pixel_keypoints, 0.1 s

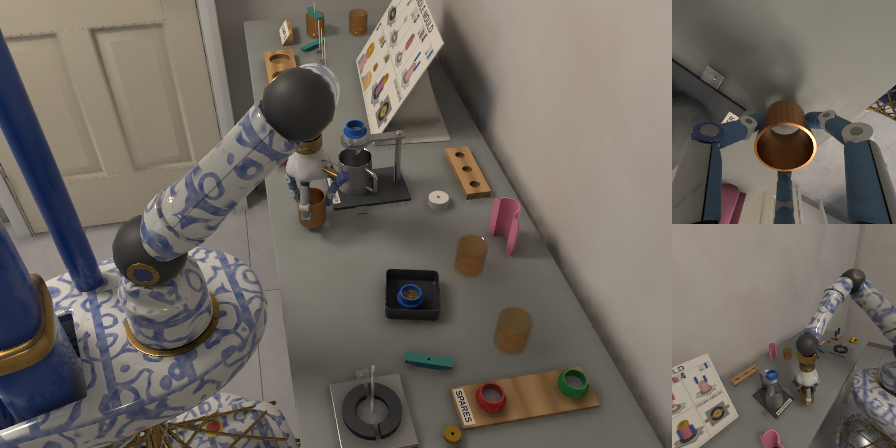R -50 -42 1322, 4 73 68, -94 25 -22, 51, tips 0 -32 146, 29 18 146, -29 17 146. Base. Camera 1707, -3 -73 -68

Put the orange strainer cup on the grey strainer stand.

R470374476486440477461451478t500523490i471483486m528483486 B500500500
